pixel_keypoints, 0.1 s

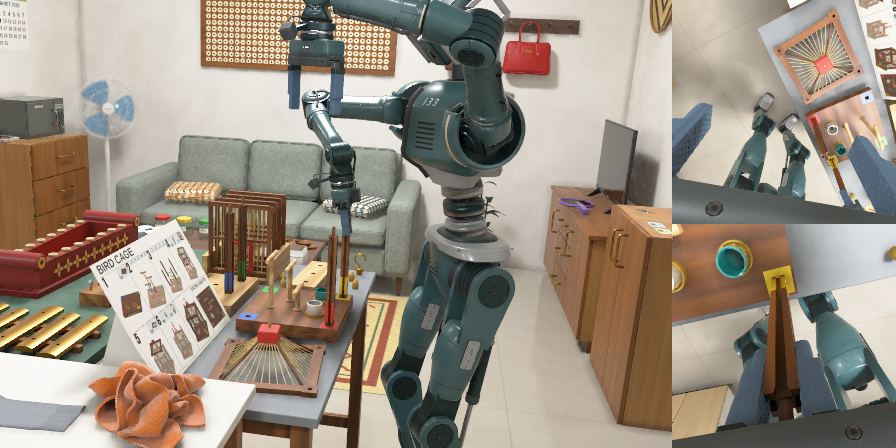R 30 17 1837, 10 97 21, 17 -23 96, 20. L -42 -225 1284, -5 97 24, -66 -21 72, 110. Base. Camera 689, 5 -97 -24

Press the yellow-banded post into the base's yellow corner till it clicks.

R506442499509507504510505494 L480225500 B500500500
